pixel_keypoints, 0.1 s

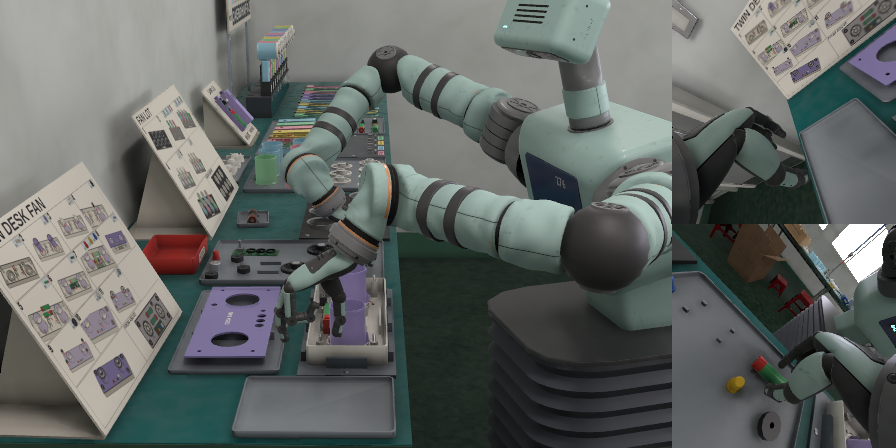R 44 69 1809, 2 96 29, 100 -1 -4, 17, tips 13 19 105, 13 60 106, 6 37 62. L -32 137 1224, 2 96 29, 98 -8 20, 36, tips 13 -6 104, 13 -73 105, 5 -36 62. Base. Camera 618, -1 -96 -29

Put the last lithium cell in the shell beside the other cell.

R521467502511559501533559501t500500500i500500500m500500500 L472525500497654501450662500t500500500i500500500m500500499 B500500500
